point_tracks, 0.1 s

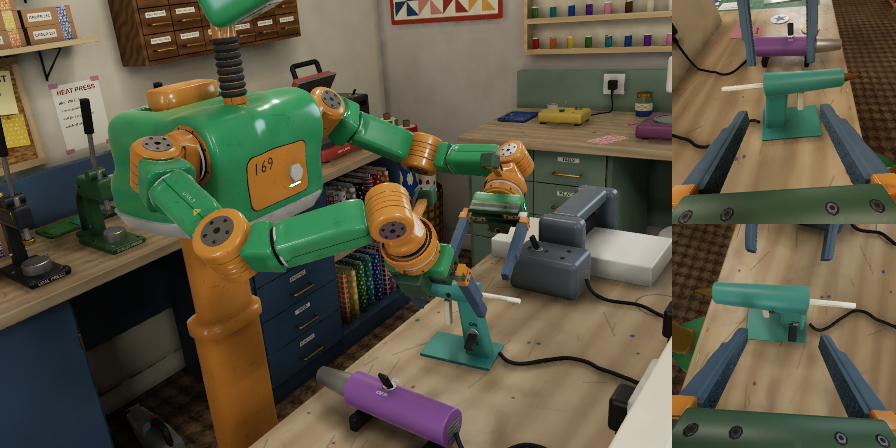R 159 113 871, 43 55 72, 83 7 -55, 80. L 220 67 960, -39 77 -49, -84 -9 53, 80. Camera 545, -11 -93 -36
0: (419.6, 259.9, 0.785)
1: (415.8, 298.4, 0.898)
2: (482.2, 308.2, 0.843)
10: (497.2, 207.2, 1.019)
11: (446.4, 262.1, 0.986)
12: (508.8, 270.6, 0.933)

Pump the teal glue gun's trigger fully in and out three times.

0: (430.4, 275.6, 0.818)
1: (425.7, 310.3, 0.932)
2: (490.1, 320.7, 0.876)
10: (491.6, 225.2, 1.005)
11: (440.0, 281.7, 0.973)
12: (502.9, 291.3, 0.920)
